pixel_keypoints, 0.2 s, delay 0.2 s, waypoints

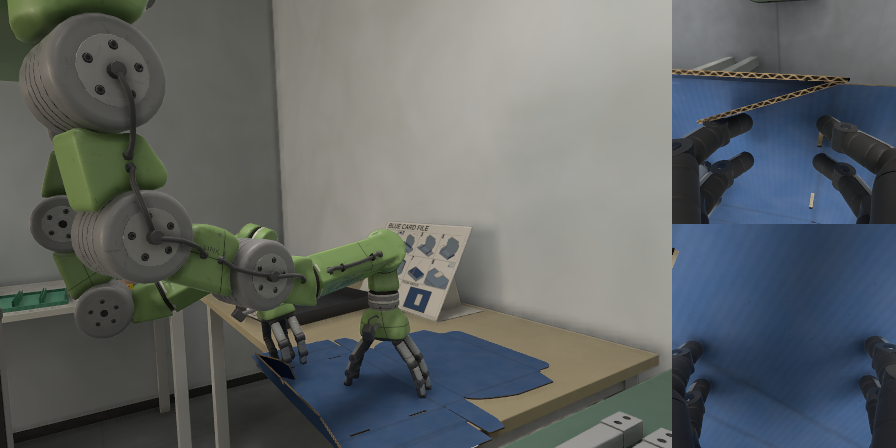R 99 307 868, 4 100 8, -90 1 44, 126, tips 18 -74 147, 18 74 147, -18 74 146, -18 -74 147. L -100 286 947, 27 96 0, -43 12 89, 51, tips 18 34 147, 18 -34 146, -18 -34 147, -18 34 147. Base. Camera 388, -4 -100 -7

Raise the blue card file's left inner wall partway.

R547652499585751498514734498t500501501i500500500m500497501r500501500 L445574554454649549464652559t500500500i500500501m500501500r500500500 B500501500
